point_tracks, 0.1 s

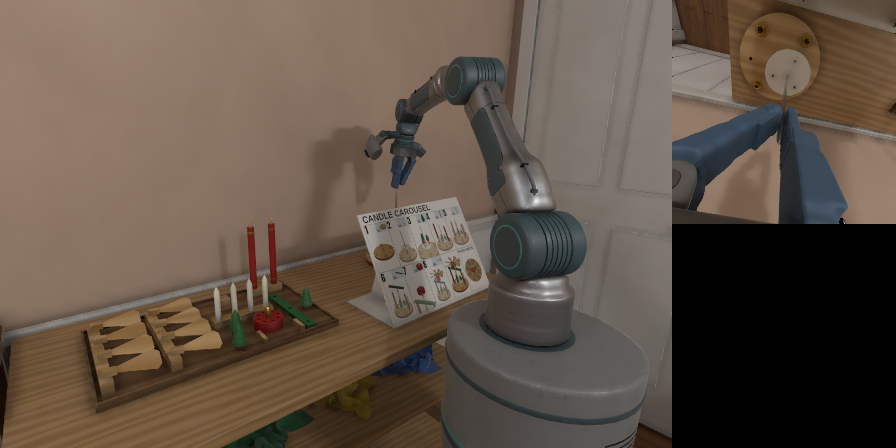R 210 -138 1382, -11 91 41, -84 13 -52, 5. Base. Camera 507, 0 -97 -25
0: (401.4, 149.4, 1.334)
1: (398.0, 183.0, 1.389)
2: (392.5, 183.6, 1.376)
base: (0.000, 0.000, 0.000)

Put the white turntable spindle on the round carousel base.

0: (405.6, 153.1, 1.357)
1: (401.7, 185.9, 1.412)
2: (397.4, 186.4, 1.402)
